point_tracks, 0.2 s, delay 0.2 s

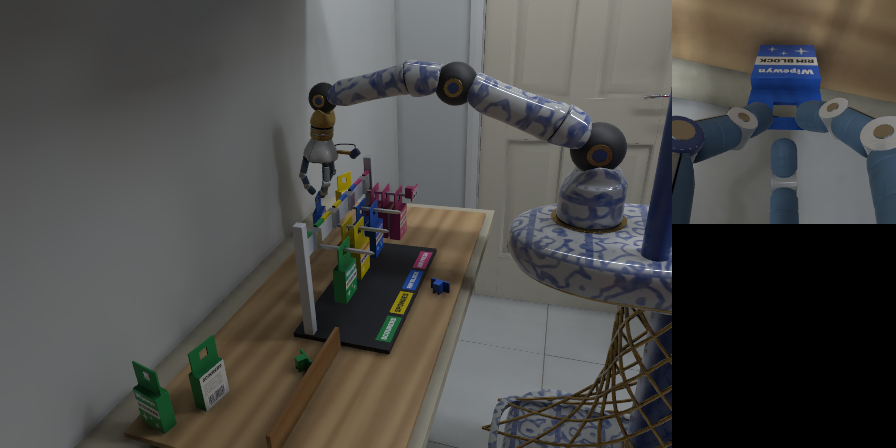R -45 -92 1458, -5 88 47, -63 33 -70, 18, tips 0 -17 146, 15 8 147, -15 9 147. Base. Camera 673, -7 -90 -42
0: (320.3, 146.9, 1.402)
1: (323.0, 187.0, 1.471)
2: (313.8, 191.1, 1.444)
3: (0.000, -0.017, 0.146)
4: (0.015, 0.008, 0.147)
5: (-0.015, 0.009, 0.147)
base: (0.000, 0.000, 0.000)

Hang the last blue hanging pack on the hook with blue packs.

0: (320.0, 150.8, 1.407)
1: (320.8, 191.4, 1.471)
2: (315.3, 193.9, 1.455)
3: (0.000, -0.009, 0.146)
4: (0.009, 0.005, 0.147)
5: (-0.007, 0.004, 0.147)
